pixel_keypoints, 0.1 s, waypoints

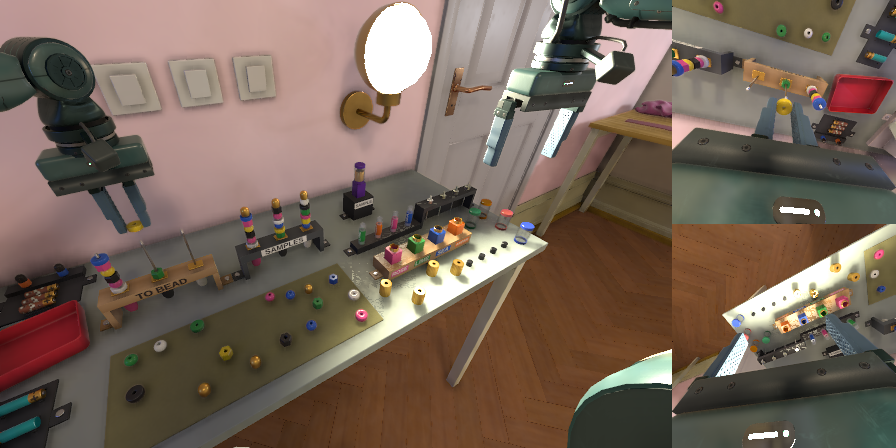R 303 -116 455, 0 81 59, -96 17 -24, 110. L -318 -5 437, 1 80 60, -85 32 -42, 22. Base. Camera 1208, 0 -81 -59

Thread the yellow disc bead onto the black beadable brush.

L255385501287497511302491491 B500499500
